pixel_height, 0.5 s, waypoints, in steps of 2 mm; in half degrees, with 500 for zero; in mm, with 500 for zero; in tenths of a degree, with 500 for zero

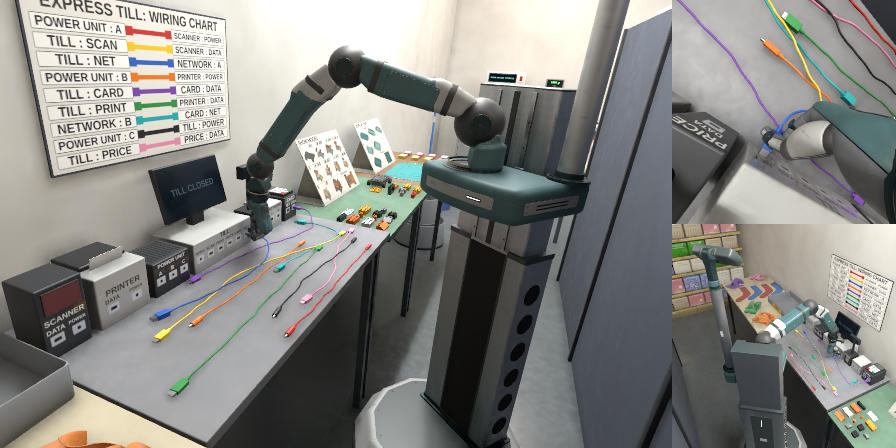R -244 499 1170, -60 73 32, 62 68 -38, 0, tips 49 53 113, 20 47 120, 5 37 70. Base. Camera 1343, 2 36 93, 100 -5 0

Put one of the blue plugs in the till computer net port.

R246234422500500499500t493505499i500497499m500501500 B500500500
